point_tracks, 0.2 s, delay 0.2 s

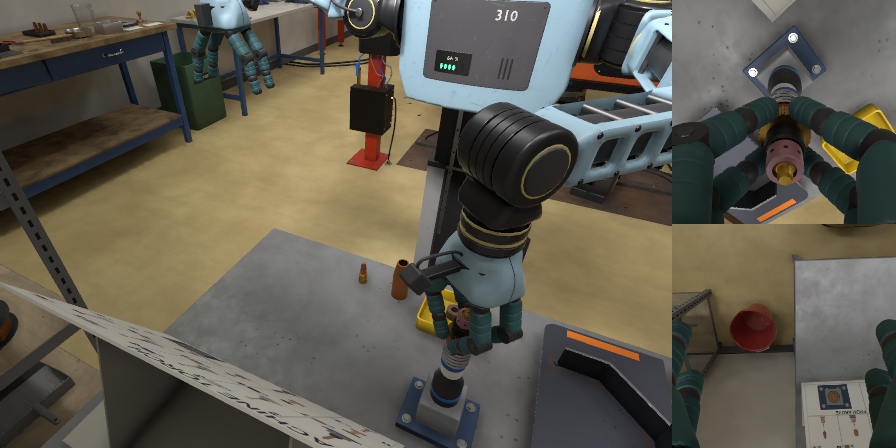R -184 -261 706, 1 81 59, 88 28 -39, 112, tips 19 -66 131, 19 66 131, -19 66 131, -19 -66 131. L 144 122 447, 0 81 59, -39 -54 74, 5, tips 20 10 129, 19 -11 130, -19 -13 130, -19 13 130. Base. Camera 554, 0 -81 -59
0: (220.0, 1.0, 0.635)
1: (204.4, 72.5, 0.732)
2: (261.6, 82.6, 0.681)
3: (0.019, -0.066, 0.131)
4: (0.019, 0.066, 0.131)
5: (-0.019, 0.066, 0.131)
6: (-0.019, -0.066, 0.131)
10: (485.2, 249.0, 0.377)
11: (454.9, 322.2, 0.457)
12: (468.9, 338.7, 0.438)
13: (0.020, 0.010, 0.129)
14: (0.019, -0.011, 0.130)
15: (-0.019, -0.013, 0.130)
16: (-0.019, 0.013, 0.130)
base: (0.000, 0.000, 0.000)

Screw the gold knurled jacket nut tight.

0: (220.2, 0.8, 0.636)
1: (204.5, 72.3, 0.732)
2: (261.7, 82.4, 0.681)
10: (485.7, 248.3, 0.377)
11: (465.6, 323.6, 0.454)
12: (458.2, 334.9, 0.442)
13: (0.019, 0.003, 0.126)
14: (0.019, 0.004, 0.123)
15: (-0.019, 0.004, 0.123)
16: (-0.019, -0.004, 0.122)
